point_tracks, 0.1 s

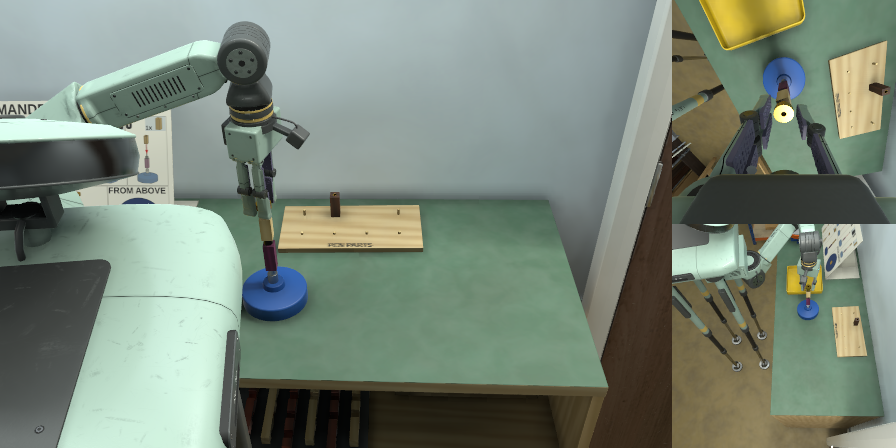R -116 -40 1070, 4 80 60, 36 -58 73, 32. Base. Camera 830, -4 -79 -61
0: (253.7, 132.1, 0.997)
1: (254.7, 207.3, 1.051)
2: (269.1, 189.4, 1.089)
base: (0.000, 0.000, 0.000)

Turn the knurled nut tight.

0: (253.2, 131.9, 0.998)
1: (262.2, 207.4, 1.050)
2: (261.2, 188.8, 1.091)
